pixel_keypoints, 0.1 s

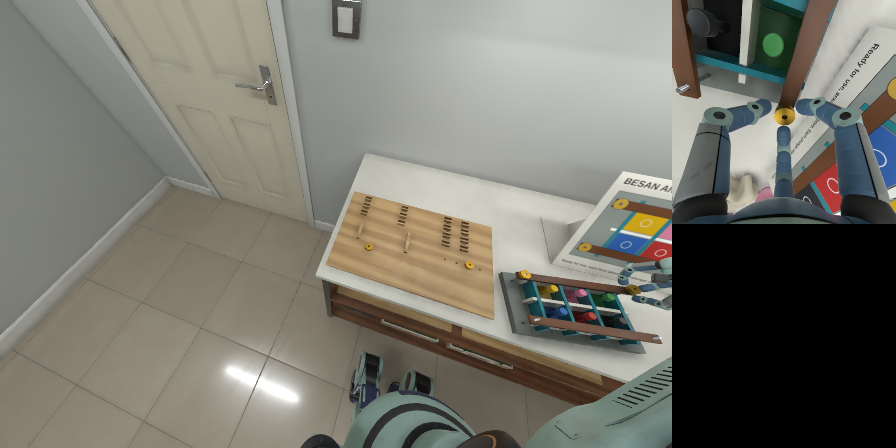R 788 170 586, 1 53 85, 40 -78 49, 34, tips 0 -25 147, 21 12 147, -21 12 146. Base. Head 19 58. Camera 1473, 0 -54 -84

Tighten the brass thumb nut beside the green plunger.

R856572501804609502790583499i500500500m501500500 B500500500
